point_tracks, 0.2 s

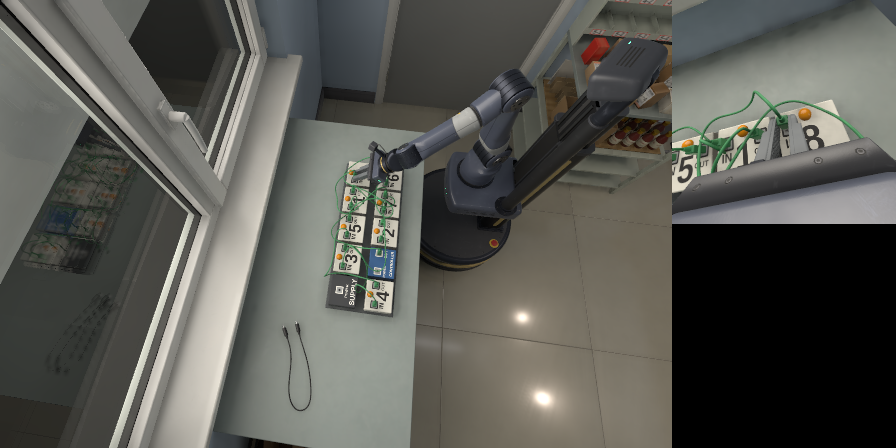R 80 -182 1237, -70 18 69, 14 -92 38, 15. Base. Camera 1935, -1 -38 -93
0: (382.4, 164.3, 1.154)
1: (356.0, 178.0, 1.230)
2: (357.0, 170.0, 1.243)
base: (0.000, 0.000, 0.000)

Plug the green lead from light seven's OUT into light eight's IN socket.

0: (381.1, 164.6, 1.157)
1: (355.8, 177.0, 1.238)
2: (356.4, 172.3, 1.246)
